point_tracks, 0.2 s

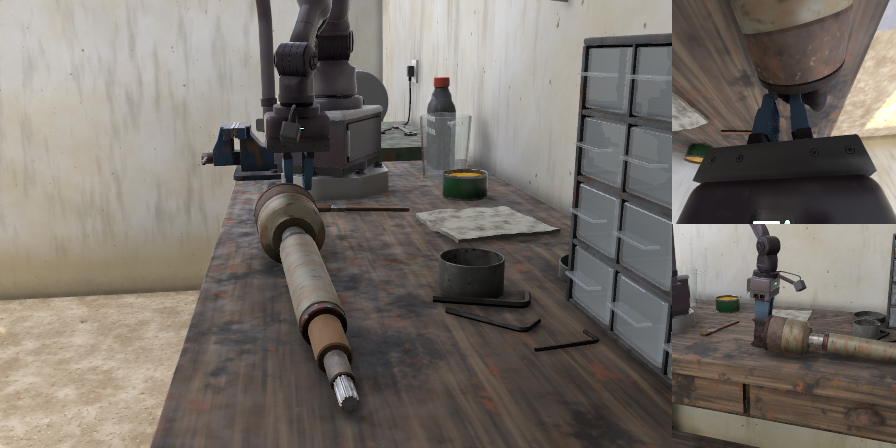R -59 -67 1024, 0 95 33, -99 5 -14, 17. Camera 1169, -2 -97 -25
0: (295.6, 101.6, 0.985)
1: (308.6, 179.1, 1.027)
2: (285.1, 180.0, 1.022)

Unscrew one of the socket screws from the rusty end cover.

0: (295.0, 102.0, 0.986)
1: (308.5, 179.3, 1.028)
2: (285.0, 180.3, 1.022)
